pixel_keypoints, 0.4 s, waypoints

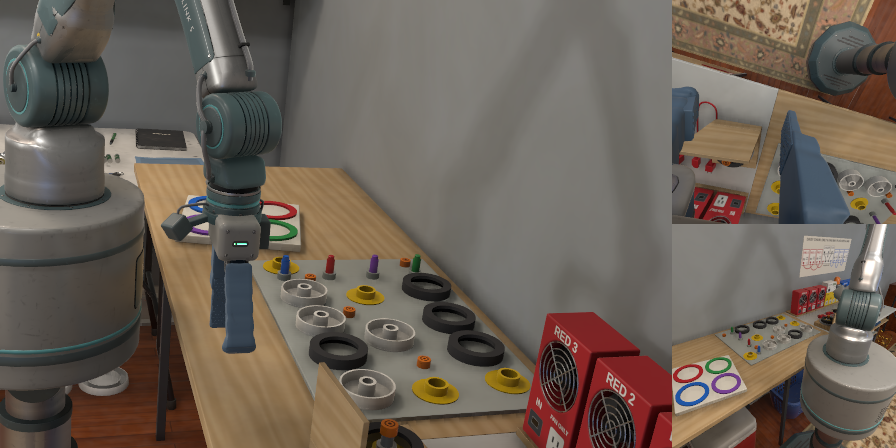R -139 118 1086, -11 94 33, -28 -35 89, 90. Base. Camera 676, 11 -94 -33

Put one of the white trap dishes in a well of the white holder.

R428499531428648549413612512
